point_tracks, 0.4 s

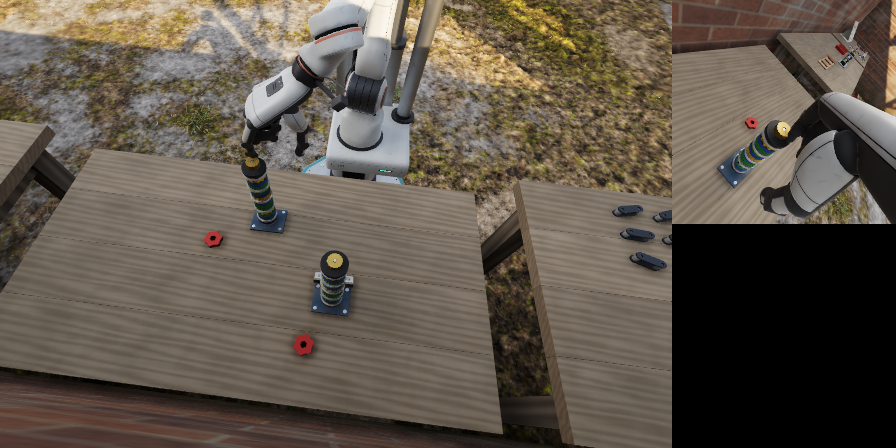R -137 -170 749, -5 49 87, -98 15 -14, 55, tips 22 16 177, 17 124 177, 8 62 105, -14 57 94, -30 55 84. Base. Camera 853, 4 -49 -87
0: (270.2, 110.9, 0.644)
1: (292.8, 149.3, 0.754)
2: (260.9, 153.2, 0.743)
3: (0.022, 0.016, 0.177)
4: (0.017, 0.124, 0.177)
5: (0.008, 0.062, 0.105)
6: (-0.014, 0.057, 0.094)
7: (-0.030, 0.055, 0.084)
base: (0.000, 0.000, 0.000)

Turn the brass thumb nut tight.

0: (255.3, 116.3, 0.635)
1: (276.5, 153.9, 0.745)
2: (252.5, 159.9, 0.733)
3: (0.021, 0.016, 0.177)
4: (0.024, 0.106, 0.178)
base: (0.003, 0.000, 0.005)
